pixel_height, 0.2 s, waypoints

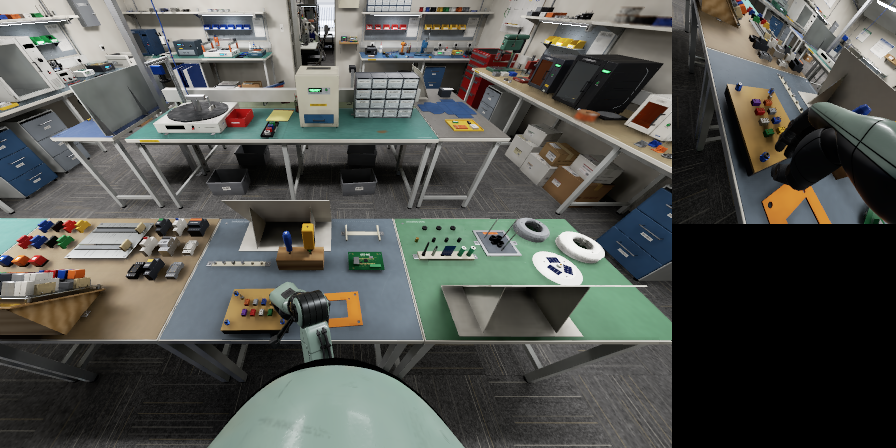R -161 724 310, -3 100 2, -66 -3 75, 21, tips 19 36 149, 30 76 151, 8 76 150, -14 49 79. Base. Head 0 45. Camera 811, 0 71 71, 100 0 0

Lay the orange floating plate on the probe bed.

R292309088499510500501t500500500i500500500m500500500r500500501 B500500500 E500500
